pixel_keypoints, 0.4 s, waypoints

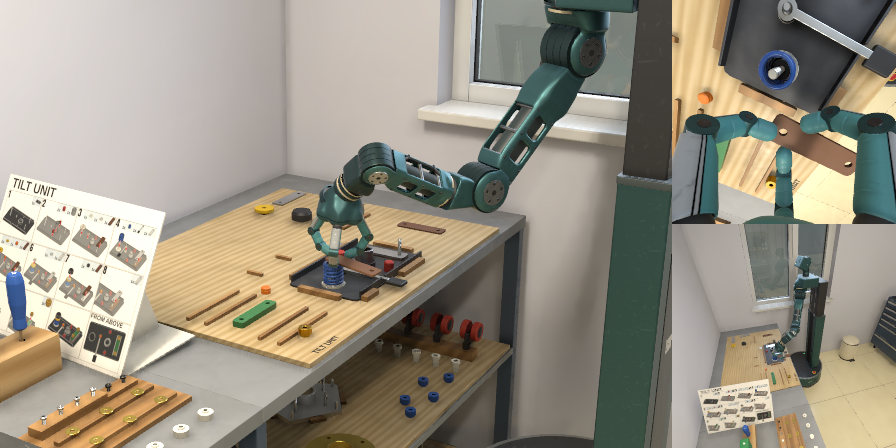R -1 73 2104, -9 91 41, 79 31 -52, 31, tips 0 -17 132, 24 14 136, -24 14 137. Base. Camera 1629, 0 -95 -33

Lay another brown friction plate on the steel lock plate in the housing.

R512420569505496563519502568t500500500i486492491m514492491 B500500500
